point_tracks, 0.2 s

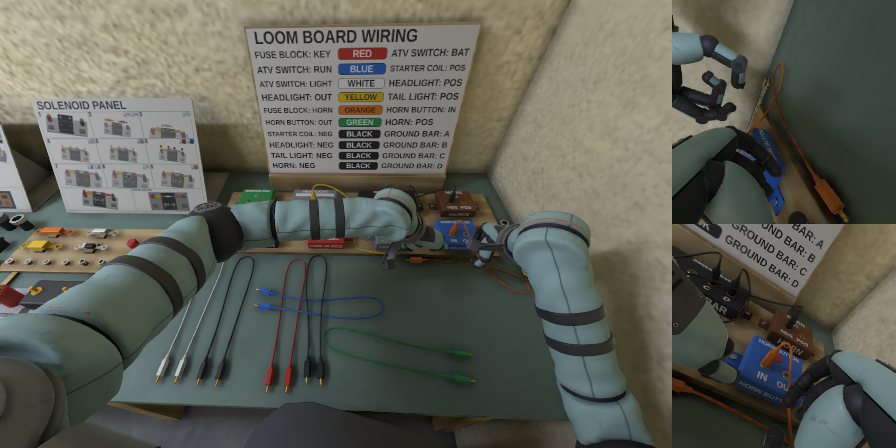R 283 63 558, -14 62 77, 34 -71 62, 11, tips 14 23 90, 14 56 92, 5 36 62. L 194 59 619, 3 34 94, -100 -1 4, 22, tips 14 -15 91, 14 -64 91, 5 -37 62. Base. Head 14 43. Camera 545, -2 -67 -74
0: (508.3, 216.9, 0.466)
1: (471.1, 259.4, 0.549)
2: (471.4, 248.0, 0.568)
3: (0.014, 0.023, 0.090)
4: (0.014, 0.056, 0.092)
5: (0.005, 0.036, 0.062)
10: (436.3, 232.3, 0.506)
11: (410.1, 248.4, 0.620)
12: (428.7, 248.7, 0.618)
13: (0.014, -0.015, 0.091)
14: (0.014, -0.064, 0.091)
15: (0.005, -0.037, 0.062)
base: (0.000, 0.000, 0.000)
head: (0.243, 0.751)

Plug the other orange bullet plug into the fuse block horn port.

0: (508.3, 216.9, 0.466)
1: (471.1, 259.5, 0.549)
2: (471.4, 247.9, 0.568)
5: (0.005, 0.037, 0.062)
10: (431.5, 236.7, 0.521)
11: (406.7, 251.6, 0.635)
12: (425.0, 252.0, 0.633)
14: (0.014, -0.064, 0.092)
15: (0.005, -0.037, 0.063)
